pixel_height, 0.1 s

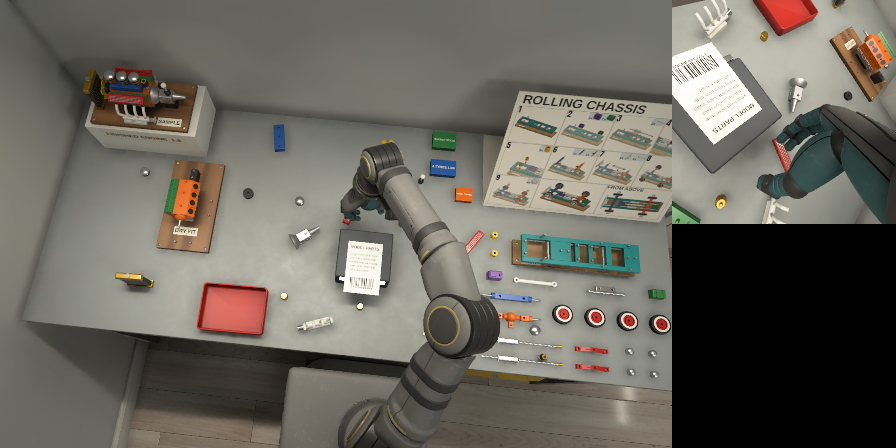R 70 1030 362, 44 90 -1, -90 44 -4, 41, tips 12 12 104, 18 66 105, 3 66 105. Base. Camera 1153, 0 95 31, 100 0 0

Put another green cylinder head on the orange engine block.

R399220115500499522499t500500500i500500500m500500500 B500500500
